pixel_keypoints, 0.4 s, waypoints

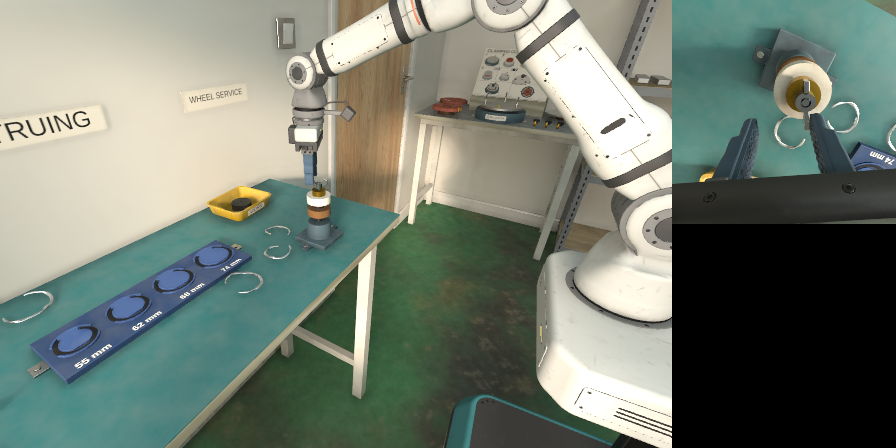R -59 -115 814, 0 87 49, -8 49 -87, 44. Base. Camera 460, 1 -87 -49

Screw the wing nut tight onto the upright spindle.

R485345524483413521487428524 B500500500
